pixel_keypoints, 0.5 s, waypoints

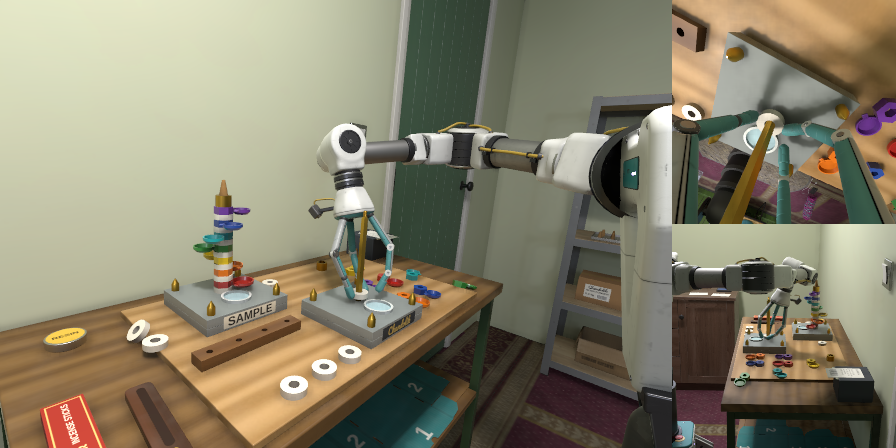R 60 129 684, 16 99 -3, 70 -9 71, 35, tips 0 -44 200, 3 1 198, -21 12 199. Base. Camera 310, 7 -98 -18

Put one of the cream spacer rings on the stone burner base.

R519512501521603505536595499t500503500i499497499m500500500
